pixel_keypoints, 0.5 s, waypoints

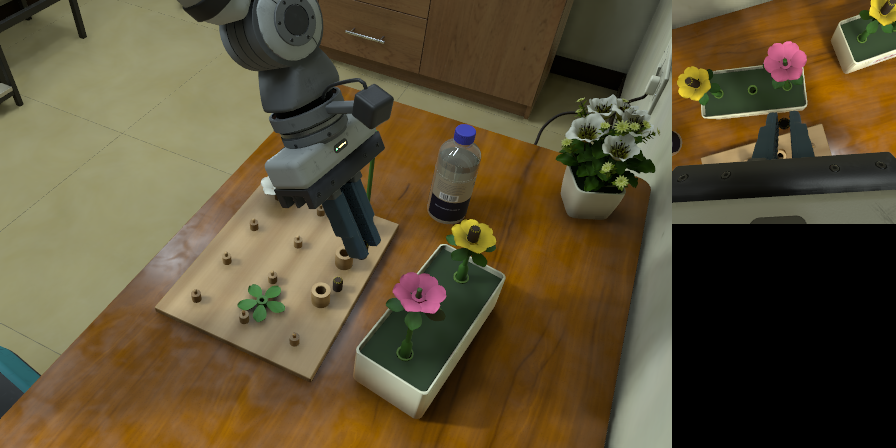R 26 16 608, 36 83 42, -60 56 -57, 12. Camera 631, 4 -69 -72

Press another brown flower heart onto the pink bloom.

R525394418576546426567566434
